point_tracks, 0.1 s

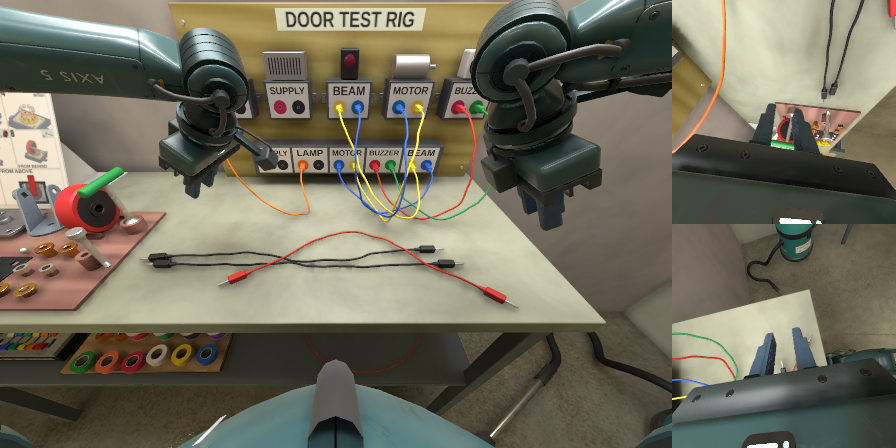R 273 -16 303, 58 62 53, 0 65 -76, 24. L -238 -68 399, -52 46 73, -33 68 -66, 24. Base. Head 0 40. Camera 334, 0 -77 -64
0: (528.4, 136.6, 0.240)
1: (529.5, 201.4, 0.320)
2: (552.4, 221.7, 0.286)
10: (206.1, 133.1, 0.312)
11: (189.5, 191.3, 0.384)
12: (207.8, 177.1, 0.413)
base: (0.000, 0.000, 0.000)
head: (-0.001, 0.698)

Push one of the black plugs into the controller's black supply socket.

0: (528.4, 136.4, 0.240)
1: (529.5, 201.2, 0.320)
2: (552.3, 221.4, 0.286)
10: (186.0, 144.9, 0.315)
11: (167.5, 205.2, 0.376)
12: (184.9, 189.8, 0.408)
head: (-0.003, 0.697)
